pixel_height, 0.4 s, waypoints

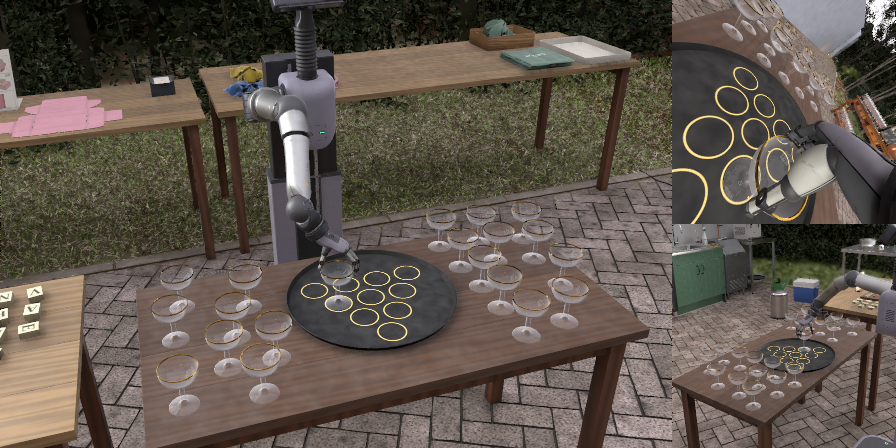R -19 944 1479, -2 100 -3, 99 2 -12, 79, tips 13 -9 104, 18 80 106, 3 84 105, -11 85 102. Base. Camera 1055, -1 48 88, 100 3 0

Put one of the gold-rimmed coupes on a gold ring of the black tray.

R337267111500500500502t500498499i500502500m500503500r500503500
